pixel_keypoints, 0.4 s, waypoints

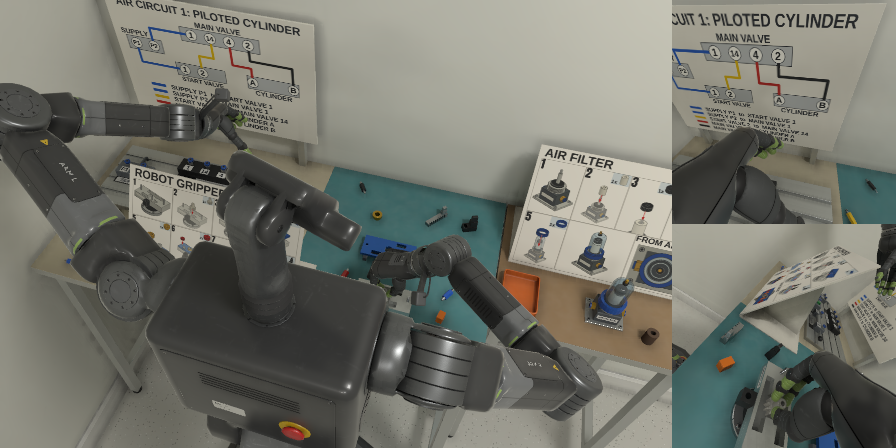R 109 150 1276, -4 60 80, -90 -37 23, 5, tips 15 36 124, 24 54 125, 6 57 125, -10 41 59, -21 41 53. L -213 -204 1318, 57 42 71, 22 75 -62, 96, tips 15 12 123, 21 -106 124, 4 -106 125, -13 -107 122, -28 -104 102. Base. Camera 1159, 0 -64 -77

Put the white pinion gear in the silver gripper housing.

R553557502551602503543598501t500500500i500500500r500501499l500499500 L370324500411393500405344500 B500500500
